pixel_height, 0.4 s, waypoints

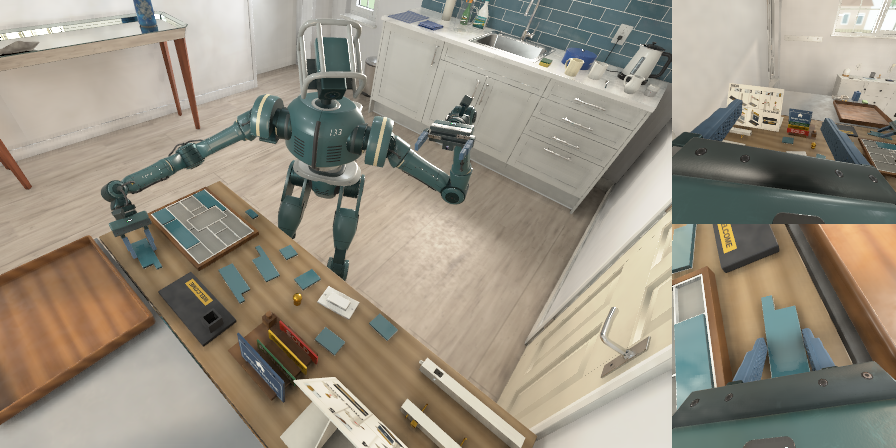R -545 917 743, 43 74 -53, -78 0 -63, 50. L 324 481 795, -52 7 -85, -83 18 52, 110. Base. Camera 936, 7 70 71, 100 -9 0

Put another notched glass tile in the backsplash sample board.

R142247032500500500490 B500500500
